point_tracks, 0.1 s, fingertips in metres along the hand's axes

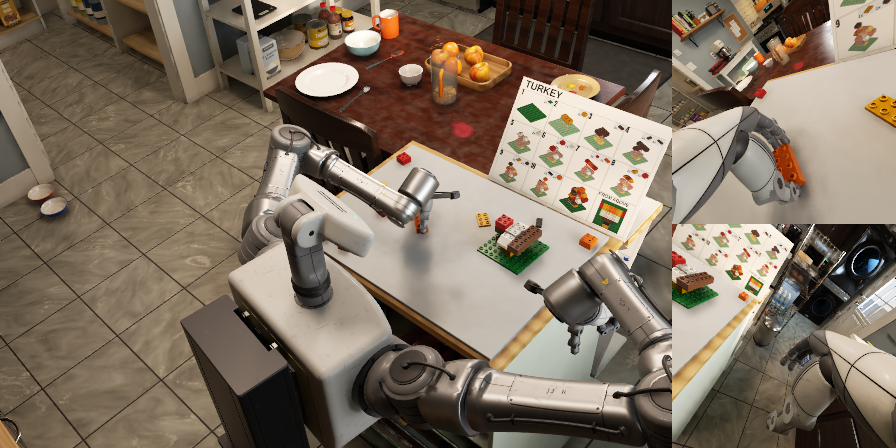R 501 218 1371, 11 73 67, 80 -47 38, 74, tips 11 6 134, 25 96 135, 7 96 135, -11 43 71. L 232 -14 1854, 11 73 67, 5 67 -74, 58, tips 12 -12 134, 26 -86 135, 7 -86 135, -11 -44 64. Base. Camera 1291, -11 -73 -67
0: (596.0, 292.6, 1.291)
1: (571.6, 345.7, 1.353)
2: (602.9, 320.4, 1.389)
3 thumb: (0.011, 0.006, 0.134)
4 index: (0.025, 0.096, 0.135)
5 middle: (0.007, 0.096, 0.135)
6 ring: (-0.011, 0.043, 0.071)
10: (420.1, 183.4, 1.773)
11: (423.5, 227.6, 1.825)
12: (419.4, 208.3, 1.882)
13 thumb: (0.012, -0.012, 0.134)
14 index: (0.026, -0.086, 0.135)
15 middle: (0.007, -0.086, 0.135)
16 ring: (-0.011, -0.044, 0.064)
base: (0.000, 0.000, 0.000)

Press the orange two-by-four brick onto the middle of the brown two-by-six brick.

0: (596.0, 292.7, 1.291)
1: (571.6, 345.8, 1.353)
2: (603.0, 320.3, 1.389)
3 thumb: (0.012, 0.005, 0.134)
4 index: (0.026, 0.096, 0.135)
6 ring: (-0.011, 0.044, 0.071)
10: (420.5, 181.6, 1.768)
11: (423.4, 224.1, 1.825)
12: (420.3, 208.4, 1.872)
13 thumb: (0.014, -0.041, 0.129)
14 index: (0.024, -0.071, 0.133)
15 middle: (0.006, -0.070, 0.132)
16 ring: (-0.011, -0.045, 0.061)
